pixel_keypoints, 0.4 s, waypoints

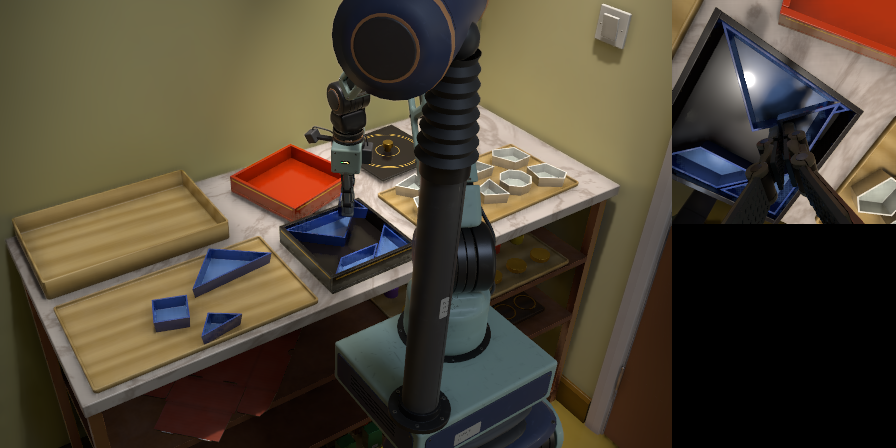R 27 -38 1651, 1 77 64, 13 -64 76, 2. Base. Camera 1830, 1 -82 -58

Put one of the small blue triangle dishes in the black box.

R526402515525470517526464513 B500500500
